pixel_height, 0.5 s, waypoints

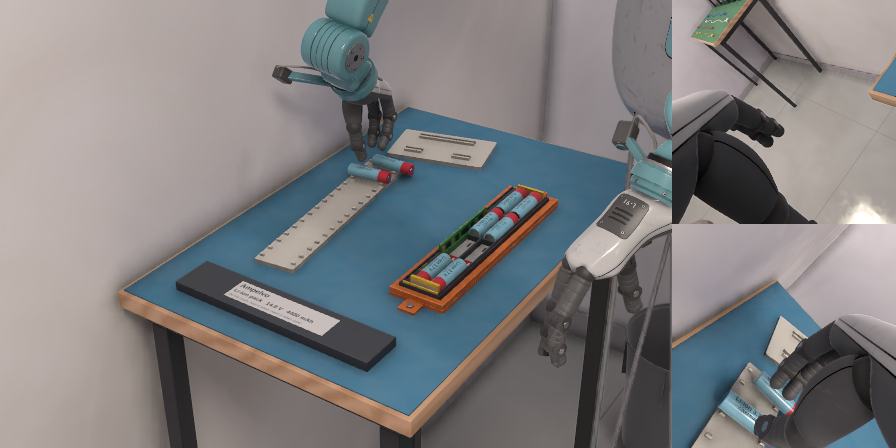R 26 676 1376, 2 100 3, 51 -4 86, 26, tips 15 26 124, 21 67 125, 4 67 125. L 229 602 822, 0 100 0, 80 0 60, 96, tips 15 12 123, 21 -106 124, 4 -106 125. Base. Camera 736, -2 51 86, 100 3 0

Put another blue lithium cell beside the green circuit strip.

R369166026499499499501t501500500i500500500m500500500
